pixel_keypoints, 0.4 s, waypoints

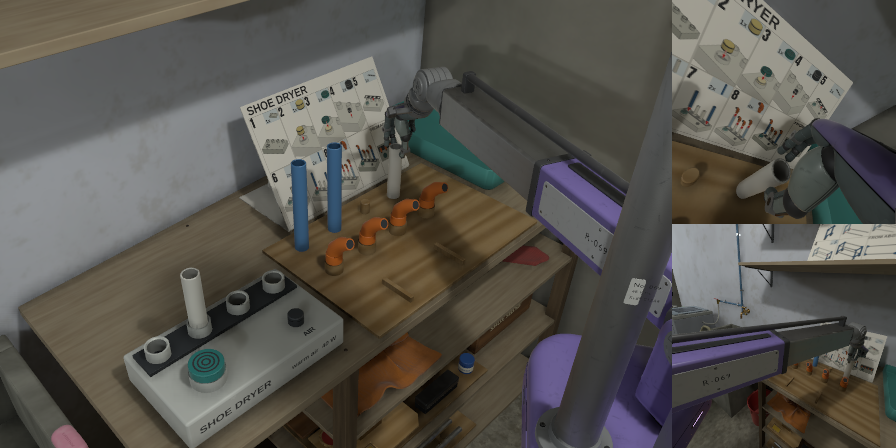R 142 -183 1539, 0 80 59, -40 -55 74, 46, tips 15 17 122, 24 79 123, 6 77 123, -9 31 78, -18 32 70. Base. Camera 918, 0 -80 -60

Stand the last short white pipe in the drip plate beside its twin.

R562323506563398510553385501t500508500i500486500m500488500r500499498l501499499 B500500500
